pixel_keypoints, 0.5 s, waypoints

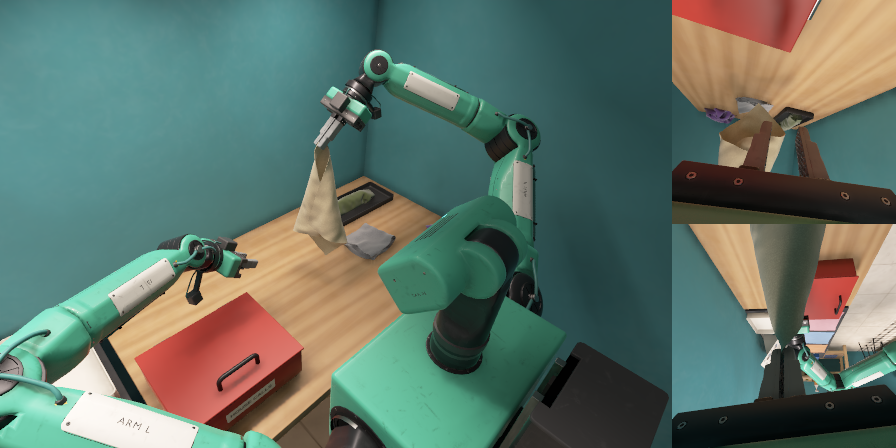R -35 -190 917, -60 79 9, 69 57 -44, 2. L -217 89 961, 42 14 90, -81 -39 44, 28. Base. Camera 841, 3 -79 -61

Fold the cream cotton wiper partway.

R515315499481374499487381499 L377548500 B500500500
